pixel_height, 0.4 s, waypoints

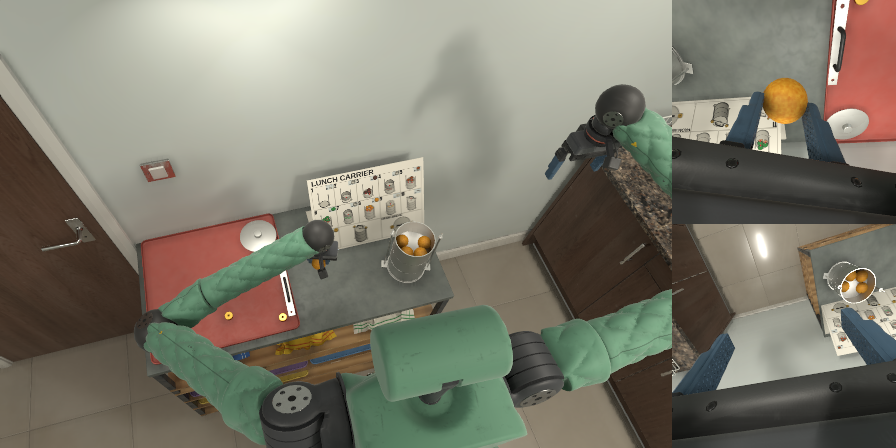R 594 917 699, 0 100 0, -97 0 -23, 110. L -12 1352 664, 1 99 14, -100 0 6, 41. Base. Camera 1611, 3 86 51, 100 -3 0

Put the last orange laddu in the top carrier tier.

R572168694500500500500 L363235304500501500498 B500500500
